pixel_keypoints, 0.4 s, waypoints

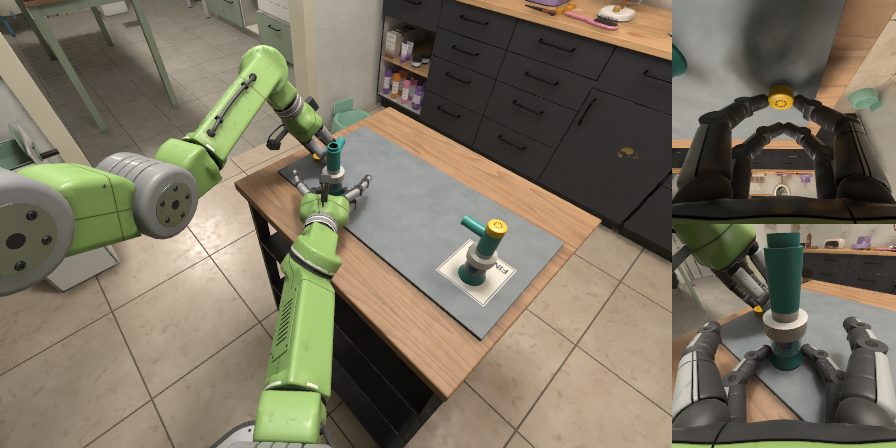R -8 -85 723, 12 -58 80, 99 10 -8, 126, tips 18 -78 145, 18 74 147, -18 29 150, -18 -24 150. L -32 -182 815, 39 35 85, -62 -59 52, 24, tips 19 16 146, 18 -24 146, -18 -6 145, -18 6 146. Base. Camera 528, 0 -67 -75

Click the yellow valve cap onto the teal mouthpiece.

R487487500i500500499m500495499r500504499 L464279344483334365493342375t500492497i500511497m500509496r500490495
